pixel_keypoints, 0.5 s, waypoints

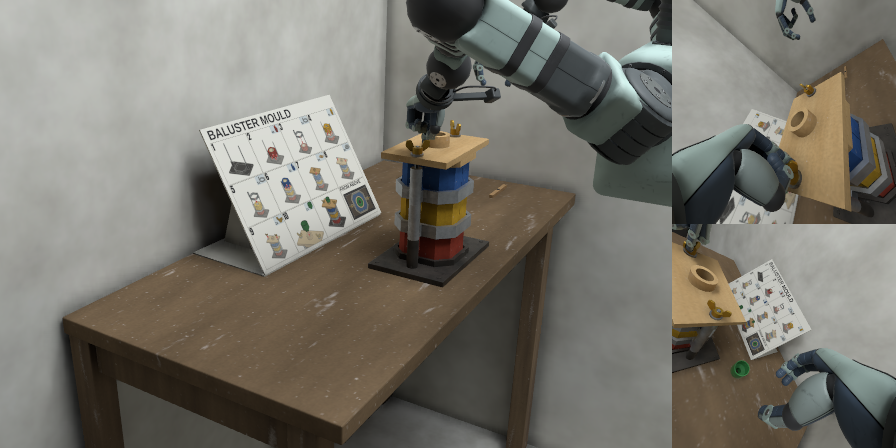R 341 -307 1564, -1 93 36, -98 -8 19, 38, tips 12 14 105, 20 64 105, 5 64 106, -8 34 55. L 162 -148 1323, -3 86 52, 22 51 -83, 0, tips 18 -37 68, 14 -46 106, 5 -37 63, -8 -34 55. Base. Camera 598, 0 -93 -36

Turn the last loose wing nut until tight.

R662199499673286499643284500t500500500i500500500r500500500 L597261497592360497588353497t500500500i503518493m500500500r500500500 B500500500
